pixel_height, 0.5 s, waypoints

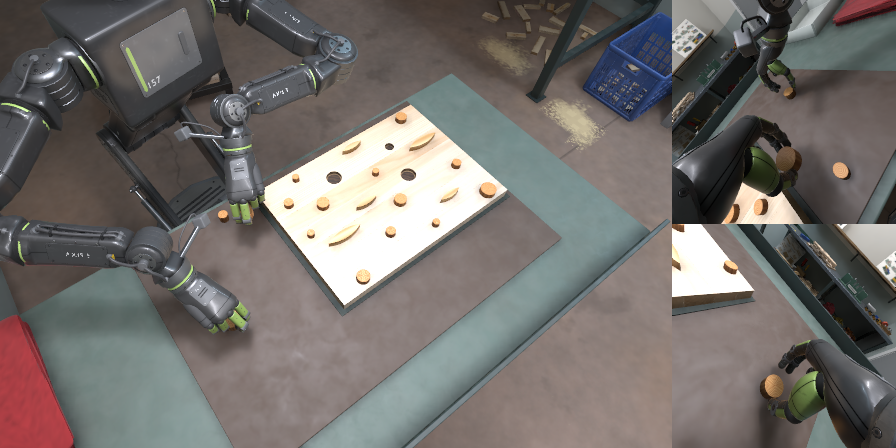R -216 879 309, 3 100 -2, 84 -4 -53, 47, tips 15 16 124, 24 78 125, 6 78 125, -10 40 66, -22 39 59. L -204 847 540, 1 100 -4, -18 4 98, 32, tips 15 -24 124, 24 -70 125, 6 -71 125, -10 -41 57, -22 -41 52. Base. Camera 937, 0 86 51, 100 0 0

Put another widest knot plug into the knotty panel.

R228313058500500500501t500500500i500500500m500500500r500500500l500500500 L295194091501486500485t501492498i499505499m500503499r500499499l500500499 B500500500
